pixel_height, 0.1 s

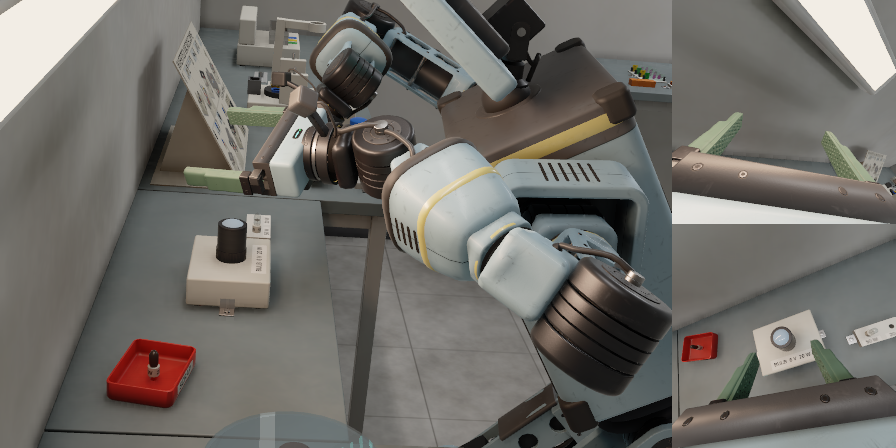R -66 506 1399, -58 81 -5, 4 9 100, 72. L -108 343 1043, -92 13 36, 29 -36 89, 110. Camera 698, 3 38 92, 100 -9 0

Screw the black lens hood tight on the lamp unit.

R271172199504484506500 L217145354
